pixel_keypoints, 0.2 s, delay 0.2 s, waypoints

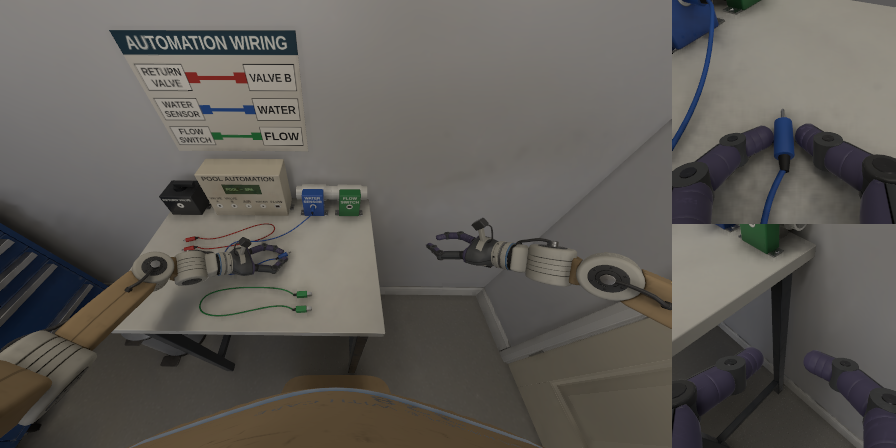R 279 50 620, -53 -11 84, 77 -48 42, 28, tips 0 -23 146, 0 22 146. L -168 97 686, 76 -3 65, 51 64 -57, 15, tips 0 16 146, 0 -15 146. Base. Head 0 49. Camera 591, 0 -66 -75

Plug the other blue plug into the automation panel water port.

R645539501593533498605518503t500500500i500500500 L404555502446550509444543497t500496500i500501500 B500500500
